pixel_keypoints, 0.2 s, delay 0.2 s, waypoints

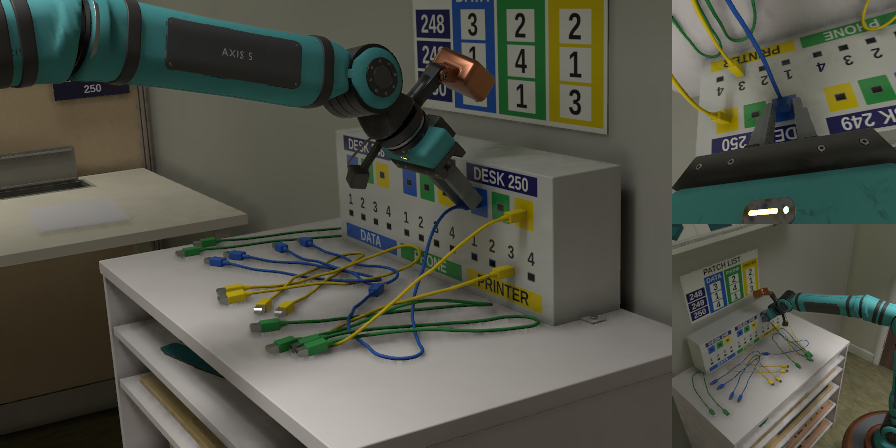R 170 -37 1342, 63 61 47, -47 -18 87, 25. Camera 436, -6 -97 -24

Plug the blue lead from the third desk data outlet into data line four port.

R525346476590433488567427486
